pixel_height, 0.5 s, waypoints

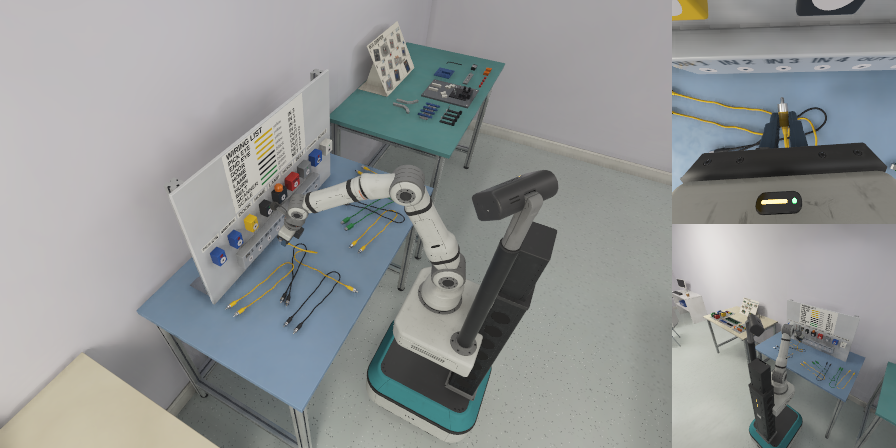R -190 1144 1007, -30 94 15, 43 -1 90, 13. Base. Camera 1254, 0 72 69, 100 0 0

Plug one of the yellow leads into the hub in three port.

R279241094500508501487 B500500500
